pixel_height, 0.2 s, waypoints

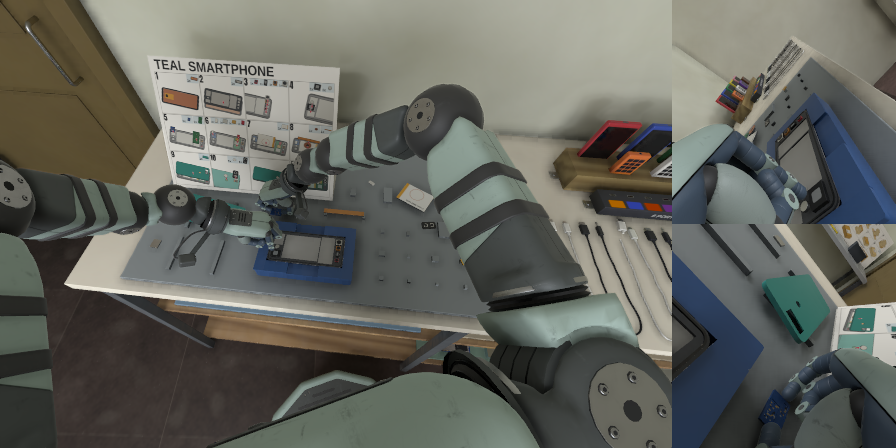R -147 620 431, -1 100 0, -98 -1 21, 13, tips 14 21 90, 15 57 91, 6 37 60, -8 34 53. L -135 560 301, 28 96 2, -96 28 -6, 0, tips 18 -37 67, 15 -38 104, 5 -36 62, -8 -33 56. Base. Head -18 57. Camera 630, 0 84 54, 100 0 0

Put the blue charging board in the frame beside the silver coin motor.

R276211009500500500487t500503499i501495499m500500498r500500499 L271243072501501501501t500500500i499498500m500500500r500500500 B500500500 E501500
